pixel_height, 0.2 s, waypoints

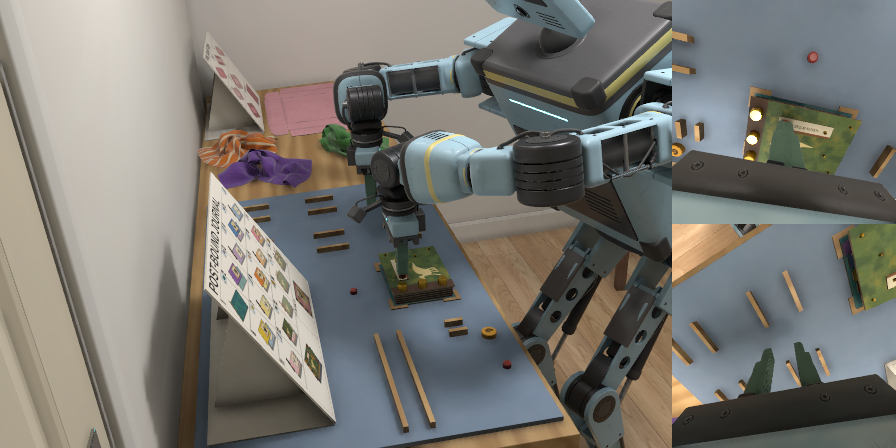R 17 659 1460, 0 100 0, -9 0 -100, 29. L 61 702 1213, 0 100 -1, -13 1 99, 0. Base. Camera 763, -4 44 90, 100 9 0

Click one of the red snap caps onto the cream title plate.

R369198102500479500500 L402265065500502500501 B500500500
